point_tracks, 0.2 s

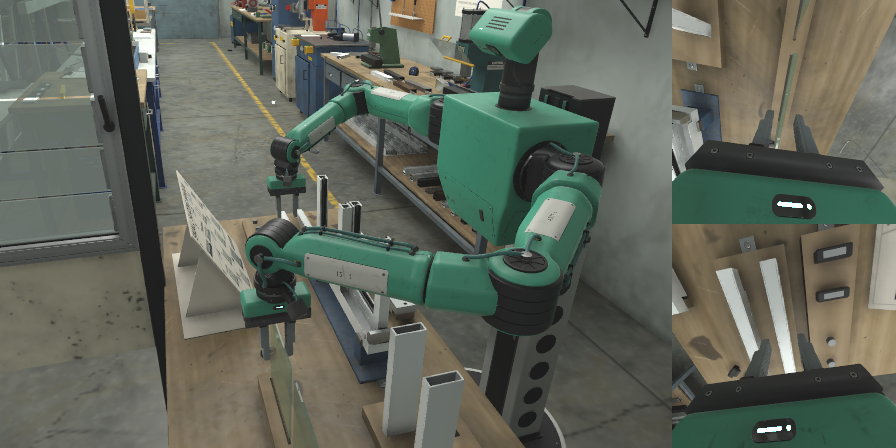R -153 -33 1622, -2 90 44, -95 11 -28, 40. L -103 221 910, -2 90 44, -95 11 -28, 30. Base. Camera 1577, 2 -90 -44
0: (285.5, 176.6, 1.570)
1: (295.4, 211.4, 1.631)
2: (276.8, 213.4, 1.614)
10: (274.5, 291.3, 0.857)
11: (262.6, 351.1, 0.903)
12: (290.5, 345.9, 0.917)
base: (0.000, 0.000, 0.000)

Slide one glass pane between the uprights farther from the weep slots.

0: (285.5, 176.5, 1.570)
1: (295.5, 211.4, 1.631)
2: (276.9, 213.3, 1.614)
10: (274.7, 291.2, 0.856)
11: (262.6, 351.0, 0.902)
12: (290.5, 345.9, 0.916)
